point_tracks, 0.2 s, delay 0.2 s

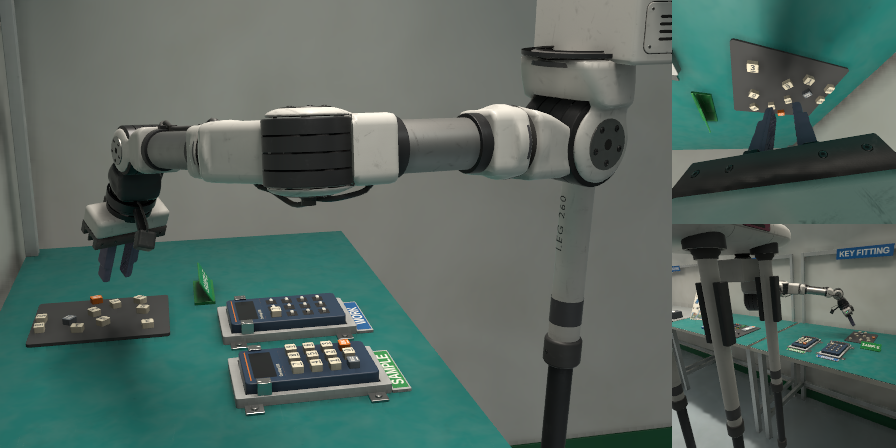R -331 69 1256, -31 76 58, -75 18 -63, 24. Base. Camera 508, 0 -96 -27
0: (127.8, 207.2, 1.187)
1: (128.2, 265.5, 1.270)
2: (101.1, 271.8, 1.242)
base: (0.000, 0.000, 0.000)

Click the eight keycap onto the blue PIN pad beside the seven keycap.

0: (96.5, 210.2, 1.216)
1: (75.5, 271.5, 1.277)
2: (59.9, 281.0, 1.236)
